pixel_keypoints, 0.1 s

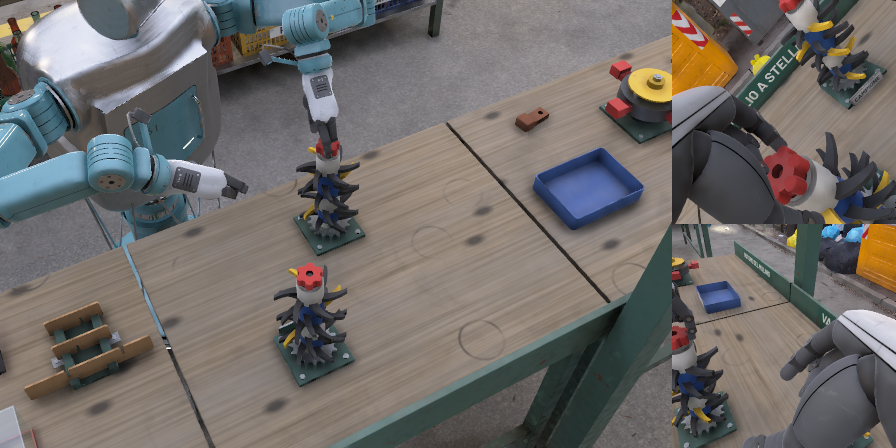R -196 -70 1271, 22 4 98, 94 27 -22, 39, tips 15 10 124, 15 83 125, 6 44 74. L -30 -166 1438, 1 63 77, -37 -72 59, 40, tips 15 -11 124, 16 -87 125, 7 -44 74. Base. Camera 1274, 0 -63 -77

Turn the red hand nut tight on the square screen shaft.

R359427500373432500401444501t500500500i500499500m500500500 L479302502478361498485383505t500501500i500511499m500500500 B500500500
